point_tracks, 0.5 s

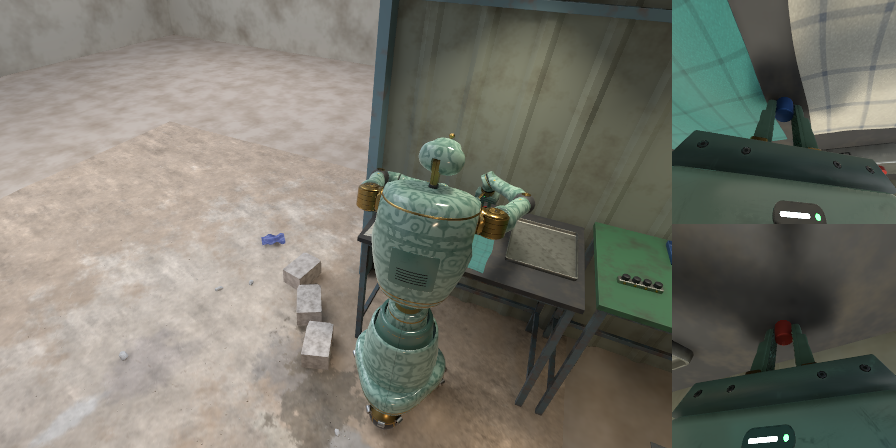R 799 -87 2123, 17 62 76, -79 -37 49, 22. L 514 -4 2003, 14 72 68, -57 -51 64, 23. Base. Camera 1206, 2 -80 -60
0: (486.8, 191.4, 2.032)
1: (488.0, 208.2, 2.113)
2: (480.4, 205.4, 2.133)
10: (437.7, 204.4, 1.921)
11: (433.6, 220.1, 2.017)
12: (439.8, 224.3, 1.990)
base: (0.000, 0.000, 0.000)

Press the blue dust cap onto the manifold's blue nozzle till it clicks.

0: (492.9, 185.4, 1.986)
1: (491.3, 201.8, 2.074)
2: (487.5, 200.6, 2.083)
10: (439.9, 194.8, 1.890)
11: (437.3, 212.3, 1.979)
12: (440.3, 214.3, 1.966)
